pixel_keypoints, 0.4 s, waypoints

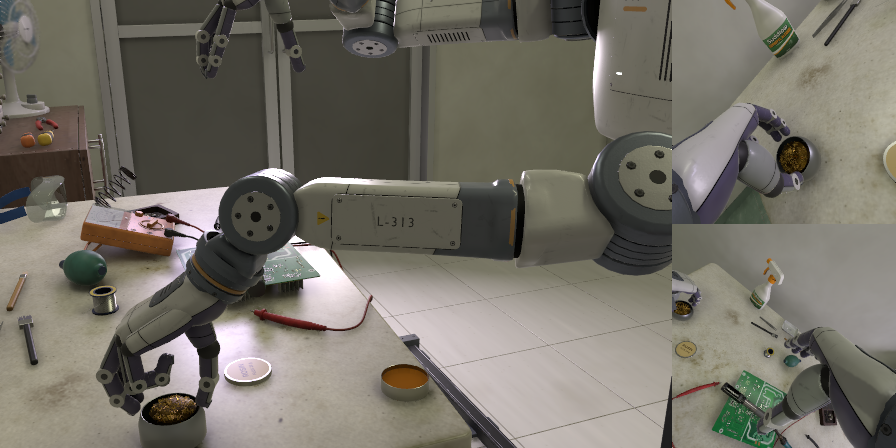R -105 -205 894, 2 95 31, -94 12 -32, 96, tips 15 -12 123, 21 106 124, 4 106 125, -13 107 122, -28 104 102. L -166 170 683, 1 95 31, 100 -2 4, 52, tips 15 -13 124, 24 -81 125, 6 -80 125, -10 -41 66, -21 -39 60. Camera 1147, -2 -95 -31

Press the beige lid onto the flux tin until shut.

L319544486369713487290716486t500501500i500500500m500500500r500500500l500500500
